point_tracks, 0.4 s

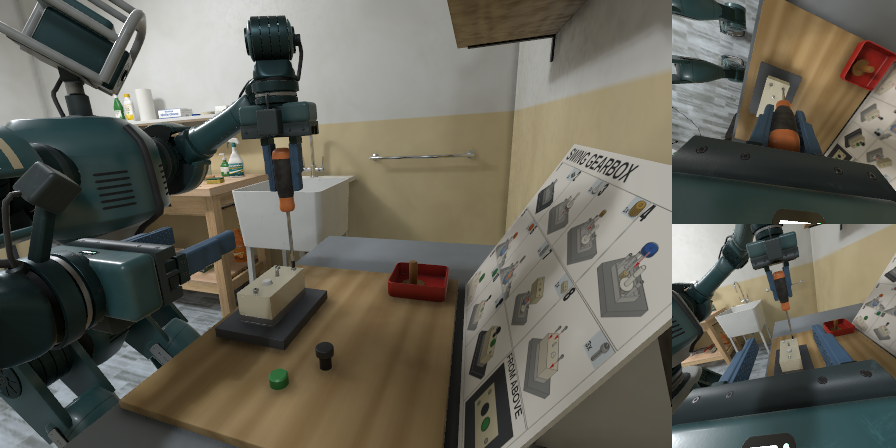R -158 18 374, 36 -27 89, 93 4 -36, 76. L -81 -66 554, 7 96 28, 97 1 -25, 29. Base. Camera 1159, -6 -96 -26
0: (78.3, 286.7, 0.267)
1: (158.5, 236.7, 0.392)
2: (227.2, 242.1, 0.357)
10: (276.5, 104.1, 0.520)
11: (299.2, 181.9, 0.548)
12: (271.2, 182.6, 0.560)
base: (0.000, 0.000, 0.000)

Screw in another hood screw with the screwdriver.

0: (79.0, 287.7, 0.267)
1: (159.0, 237.3, 0.392)
2: (227.7, 242.9, 0.357)
10: (277.9, 108.2, 0.520)
11: (288.4, 186.9, 0.544)
12: (285.0, 185.3, 0.562)
